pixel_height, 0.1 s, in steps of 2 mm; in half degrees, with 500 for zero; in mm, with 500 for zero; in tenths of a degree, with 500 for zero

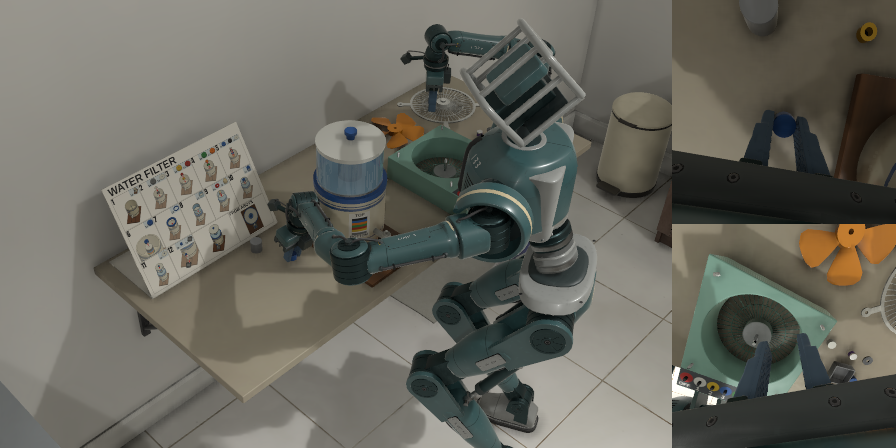R 281 1373 2162, 0 100 0, 9 0 100, 29. L -106 1550 1715, -17 96 21, 76 -1 65, 23. Base. Camera 2297, 0 64 76, 100 0 0

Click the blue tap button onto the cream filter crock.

R431103463 L295247391500493500487 B500500500
